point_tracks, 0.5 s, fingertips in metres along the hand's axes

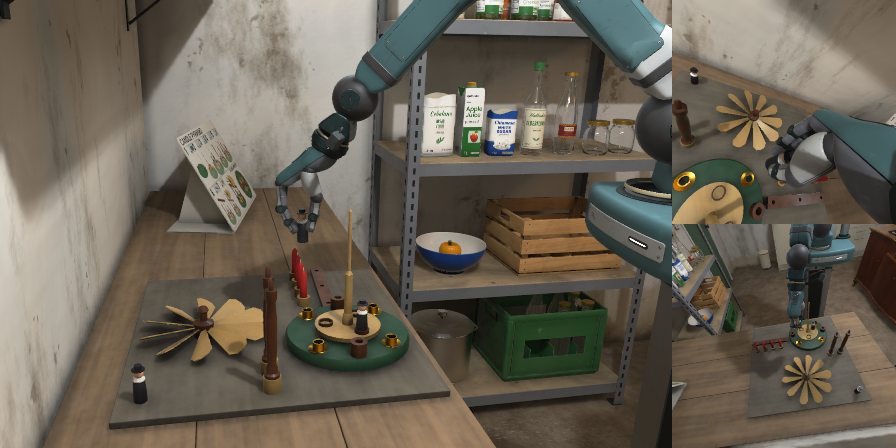R -60 1 1049, 9 98 18, -93 2 38, 12, tips 15 32 124, 24 58 125, 6 60 125. Camera 521, 2 -96 -29
0: (293.6, 155.1, 1.028)
1: (309.2, 223.5, 1.043)
2: (292.5, 223.8, 1.055)
3 thumb: (0.015, 0.032, 0.124)
4 index: (0.024, 0.058, 0.125)
5 middle: (0.006, 0.060, 0.125)

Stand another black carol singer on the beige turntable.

0: (335.9, 187.3, 1.040)
1: (353.1, 253.4, 1.058)
2: (337.9, 254.0, 1.069)
3 thumb: (0.015, 0.034, 0.124)
4 index: (0.024, 0.057, 0.125)
5 middle: (0.006, 0.059, 0.125)
